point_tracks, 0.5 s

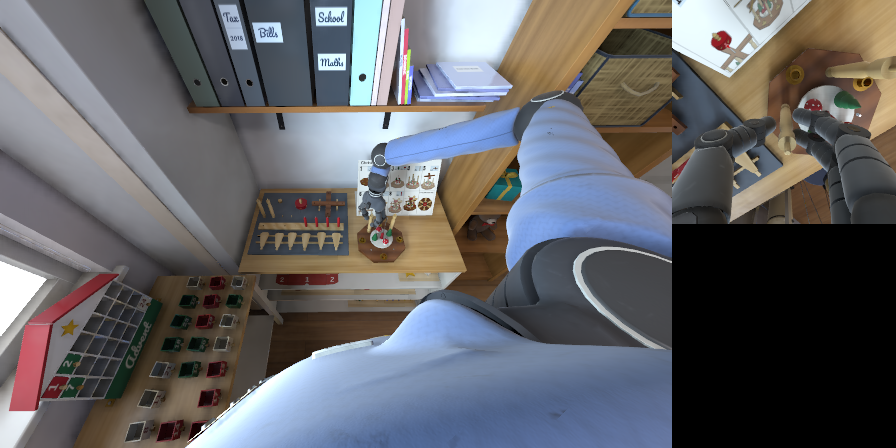R 167 -22 1083, 1 59 81, 75 53 -40, 20, tips 0 -22 177, 15 20 178, -15 21 178. Base. Head -23 53. Camera 979, 0 -60 -80
0: (372.7, 201.8, 0.986)
1: (366.3, 216.2, 1.091)
2: (373.0, 220.5, 1.075)
3: (0.000, -0.022, 0.177)
4: (0.015, 0.020, 0.178)
5: (-0.015, 0.021, 0.178)
base: (0.000, 0.000, 0.000)
head: (-0.403, 0.926)

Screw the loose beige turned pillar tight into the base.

0: (372.9, 202.1, 0.984)
1: (366.7, 219.4, 1.079)
2: (372.5, 218.2, 1.083)
3: (0.000, -0.017, 0.177)
4: (0.015, 0.015, 0.178)
5: (-0.015, 0.016, 0.178)
head: (-0.401, 0.925)
